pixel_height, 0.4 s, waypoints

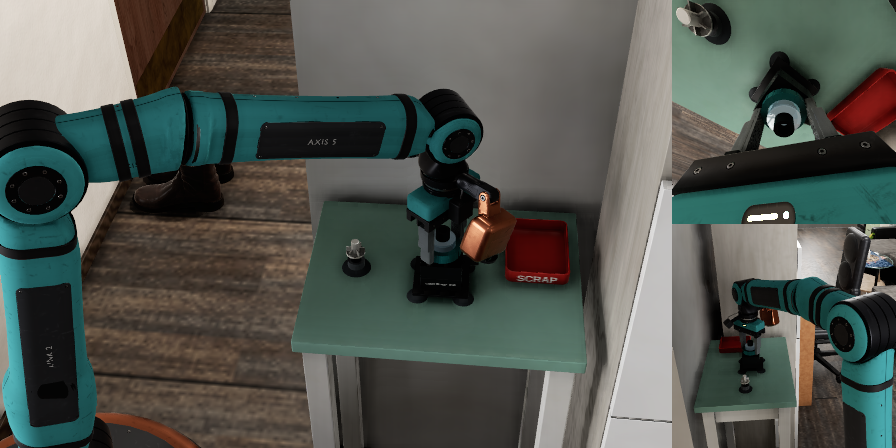R 111 984 1052, 0 100 0, 75 0 67, 57. Camera 1065, -4 66 75, 100 6 0

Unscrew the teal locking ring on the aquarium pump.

R442243081500391500490
